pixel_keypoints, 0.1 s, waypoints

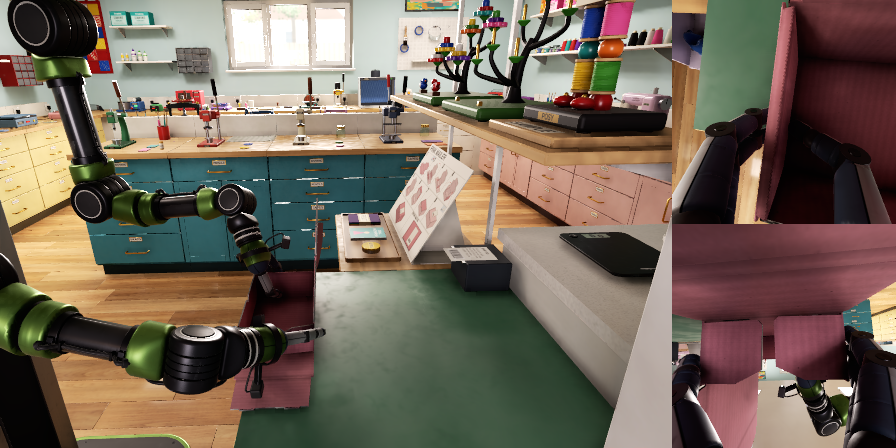R -126 213 789, 0 14 99, -100 5 -1, 126, tips 0 -95 132, 12 68 147, -12 72 148. L -136 159 981, 38 78 50, 9 51 -86, 8, tips 0 13 141, 12 -13 146, -12 -12 146. Base. Camera 514, -1 -94 -35

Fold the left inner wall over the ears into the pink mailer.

R423675502471658502396666501t500505503i500498501m500497501 L419541499442605492443588506t500513503i500487500m500487500 B500500501
